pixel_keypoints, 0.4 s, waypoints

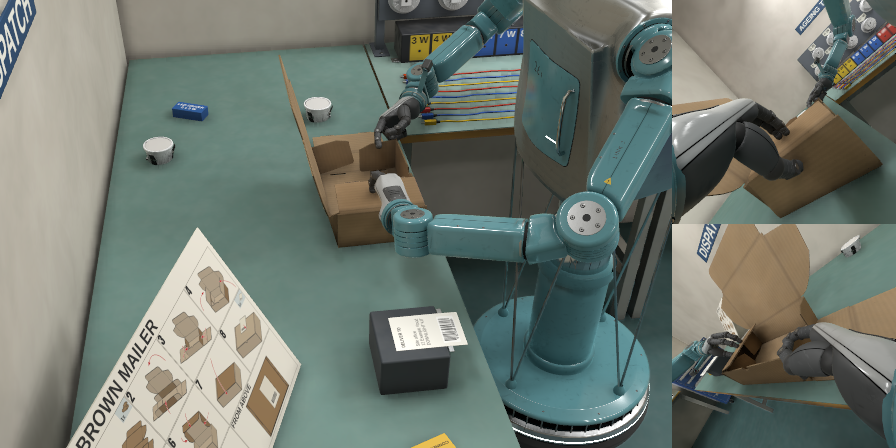R 154 -182 1794, 26 70 -67, -95 30 -5, 0, tips 33 78 94, 29 109 122, 6 40 64. L 92 -36 1582, -16 27 95, 21 95 -23, 48, tips 15 -19 124, 21 -78 126, 4 -85 129. Base. Camera 1753, -1 -81 -59

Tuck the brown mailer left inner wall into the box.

R552330503573377503564381503t501500501i491502499m500500500 L562454496549494500543449495t500499500i501505499m500510496 B500500500
